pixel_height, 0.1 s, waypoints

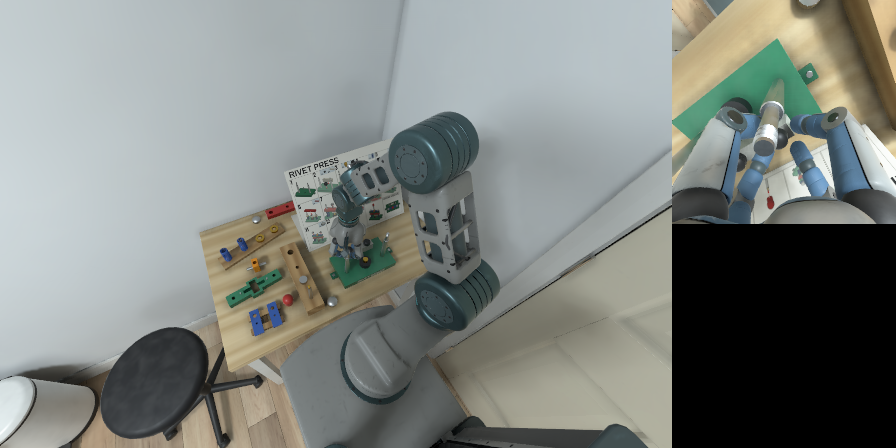R 36 720 455, 0 100 1, -61 -1 79, 28, tips 0 -23 157, 23 0 157, 0 24 158, -31 0 160. Base. Head -28 52. Camera 793, 0 79 62, 100 0 0

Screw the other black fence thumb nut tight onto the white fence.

R348250072499501501499t500501500i500500500m500500500r508500498 B500500500 E501500
